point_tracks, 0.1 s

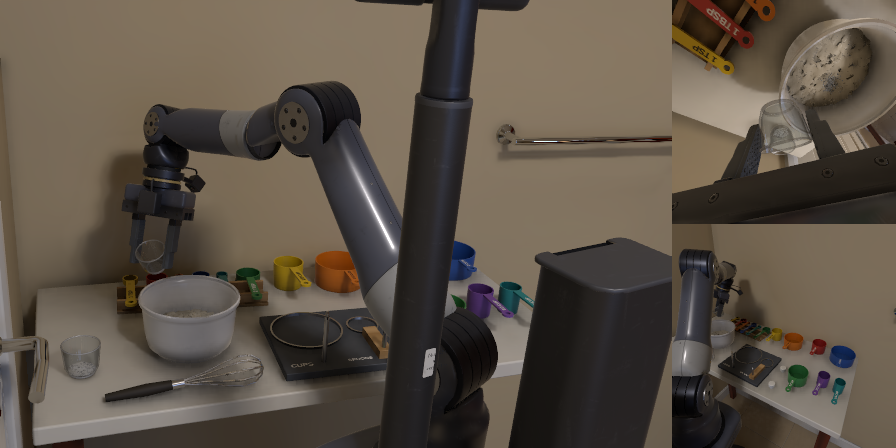R -312 59 1252, -14 99 3, 96 15 -23, 50. Base. Camera 1491, 7 -94 -35
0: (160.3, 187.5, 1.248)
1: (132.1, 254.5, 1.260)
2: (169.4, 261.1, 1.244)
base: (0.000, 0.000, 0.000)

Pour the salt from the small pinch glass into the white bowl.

0: (139.4, 203.5, 1.282)
1: (103.4, 266.5, 1.269)
2: (132.3, 273.7, 1.250)
